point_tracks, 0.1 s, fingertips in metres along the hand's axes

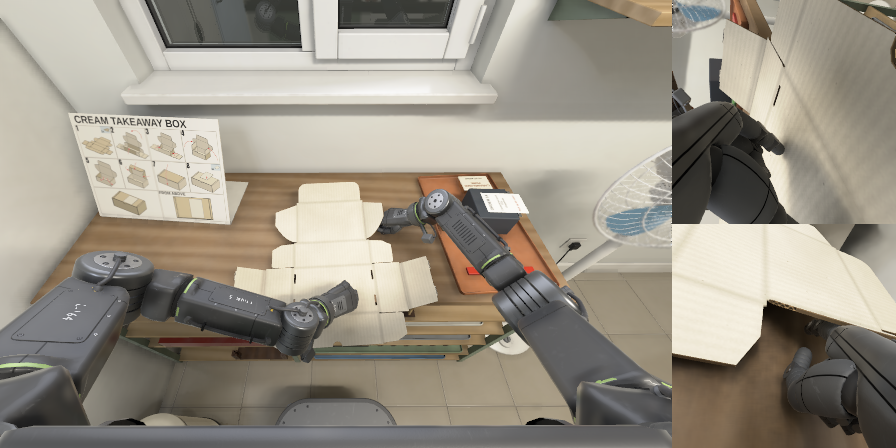R 151 35 786, -10 59 80, -93 -35 14, 0, tips 22 70 73, 21 119 83, 5 37 62, -8 34 55, -18 33 50. L 10 179 651, -9 -3 100, -98 16 -8, 56, tips 12 11 103, 12 -78 106, 5 -36 62, -8 -33 55, -18 -33 50. Base. Head 0 52. Camera 1404, 0 -62 -78
0: (396.5, 209.4, 0.690)
1: (388.3, 235.6, 0.785)
2: (382.0, 233.3, 0.788)
3 thumb: (0.022, 0.070, 0.073)
4 index: (0.021, 0.119, 0.083)
5 middle: (0.005, 0.037, 0.062)
6 ring: (-0.008, 0.034, 0.055)
7 little: (-0.018, 0.033, 0.050)
10: (345.3, 312.2, 0.531)
11: (324.2, 297.4, 0.648)
12: (354.0, 291.8, 0.654)
13 thumb: (0.012, 0.011, 0.103)
14 index: (0.012, -0.078, 0.106)
15 middle: (0.005, -0.036, 0.062)
16 ring: (-0.008, -0.033, 0.055)
17 little: (-0.018, -0.033, 0.050)
base: (0.000, 0.000, 0.000)
head: (-0.001, 0.899)

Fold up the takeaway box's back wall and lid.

0: (396.6, 209.2, 0.690)
1: (388.4, 235.4, 0.785)
2: (382.1, 233.1, 0.788)
3 thumb: (0.022, 0.070, 0.072)
4 index: (0.025, 0.121, 0.080)
5 middle: (0.006, 0.037, 0.063)
10: (339.1, 312.9, 0.542)
11: (322.6, 292.0, 0.661)
12: (352.4, 291.2, 0.662)
13 thumb: (0.012, 0.010, 0.103)
14 index: (0.017, -0.079, 0.106)
base: (0.000, 0.000, -0.001)
